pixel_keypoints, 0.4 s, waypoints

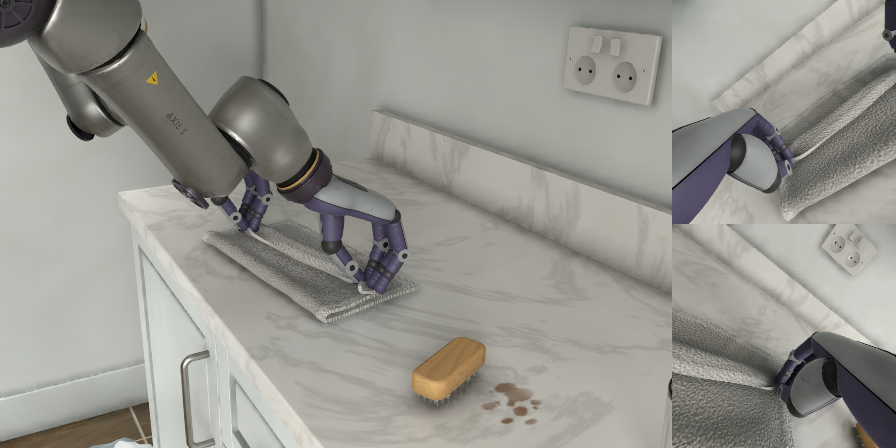R 31 65 866, 7 92 38, 92 -21 32, 0, tips 18 49 132, 24 64 137, 6 62 135, -13 63 134. L -135 0 1036, 6 92 39, -80 28 -53, 0, tips 18 -50 132, 24 -64 136, 5 -62 136, -13 -63 134. Camera 391, 1 -94 -35

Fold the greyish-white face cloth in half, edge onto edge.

R520440501t503520491i498481494m500493499r500496500 L400380501403500501414495501t502480490i499519494m500507498r500504500
